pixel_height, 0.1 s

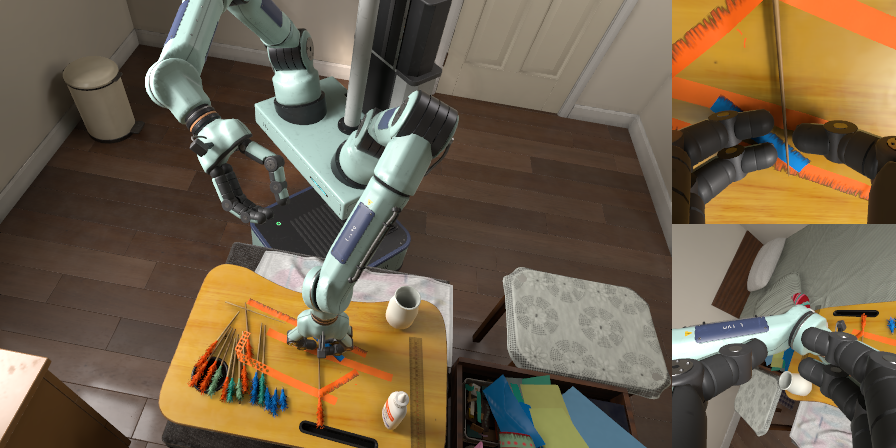R -65 659 539, 67 43 -61, -65 74 -18, 29, tips 0 -27 177, 15 25 178, -15 25 178. L 51 1068 438, 0 100 0, -100 0 -3, 13, tips 0 19 159, 15 -17 160, -15 -17 160. Camera 1325, 7 79 60, 100 -9 0

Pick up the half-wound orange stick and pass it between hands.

R269203665500500500499t500499500i500499499m500500499 L318350262500500500501t500500500i500500500m500500500
